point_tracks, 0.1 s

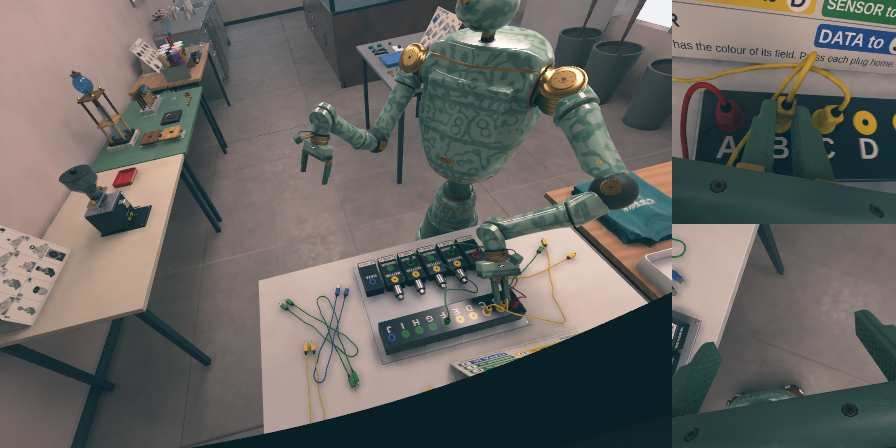R -82 -182 1107, -18 85 49, -69 -47 55, 110. L 507 231 915, 13 99 -1, -99 13 7, 14. Base. Camera 985, -13 -67 -73
0: (318.0, 141.9, 1.048)
1: (324.8, 180.7, 1.072)
2: (301.8, 167.4, 1.143)
10: (495.5, 259.5, 0.916)
11: (494.9, 299.1, 0.917)
12: (506.3, 297.9, 0.914)
base: (0.000, 0.000, 0.000)

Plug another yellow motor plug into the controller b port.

0: (318.0, 141.9, 1.048)
1: (324.8, 180.7, 1.072)
2: (301.9, 167.4, 1.143)
10: (495.3, 260.4, 0.921)
11: (497.0, 299.6, 0.920)
12: (503.8, 298.9, 0.919)
